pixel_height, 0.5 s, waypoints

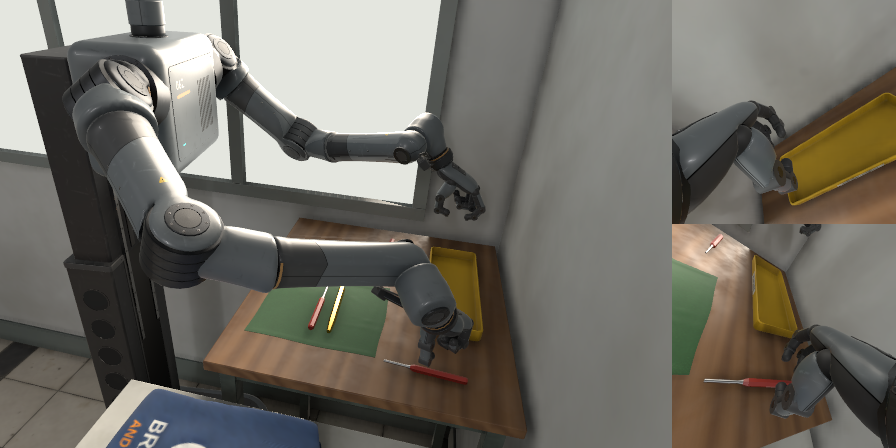R 217 592 622, 1 100 0, 70 -1 71, 19, tips 17 22 107, 26 71 109, 6 44 75, -13 40 66. L 312 476 957, 0 100 1, -99 0 17, 19, tips 17 -22 108, 26 -71 109, 6 -44 75, -13 -40 67. Base. Camera 651, 2 47 88, 100 -5 0

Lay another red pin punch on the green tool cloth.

R446356059500488501501t500500500i500500500m500500500r500500499 L455216174500500500501t500500500i500501500m500500500r500500500 B500500500
